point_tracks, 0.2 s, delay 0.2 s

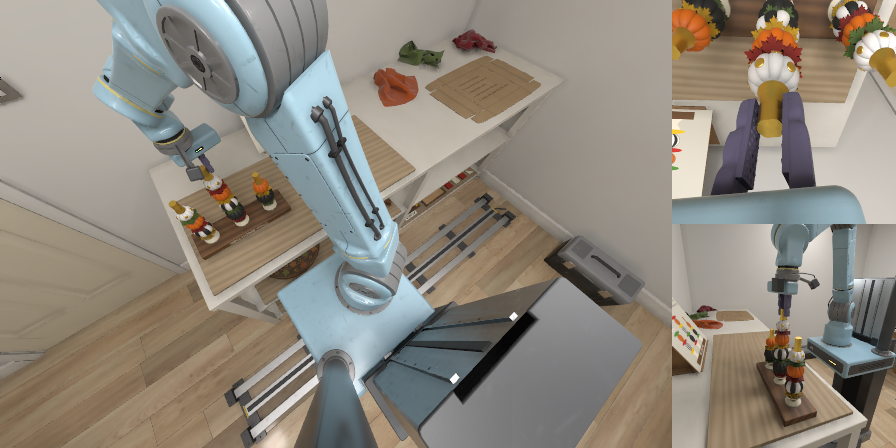R -321 -121 532, 0 46 89, -65 68 -35, 17. Camera 700, 0 -46 -89
0: (165.9, 130.3, 0.426)
1: (206.4, 167.6, 0.539)
2: (193.1, 176.8, 0.526)

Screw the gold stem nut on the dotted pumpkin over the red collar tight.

0: (165.2, 127.6, 0.429)
1: (205.4, 169.8, 0.536)
2: (192.8, 169.6, 0.536)
